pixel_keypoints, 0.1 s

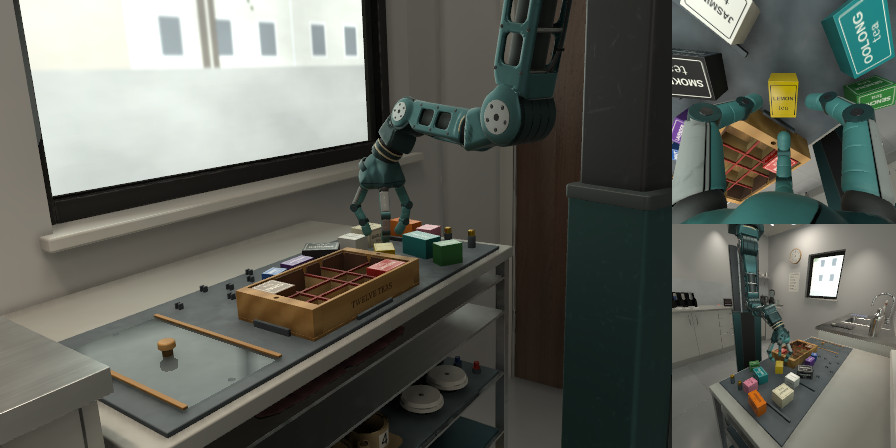R 99 13 1221, 6 97 23, 87 6 -49, 58, tips 0 -37 152, 32 18 153, -32 19 153. Base. Camera 381, -6 -97 -22

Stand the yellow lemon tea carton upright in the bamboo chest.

R544424500t500500500i499500499m500500500 B500500500
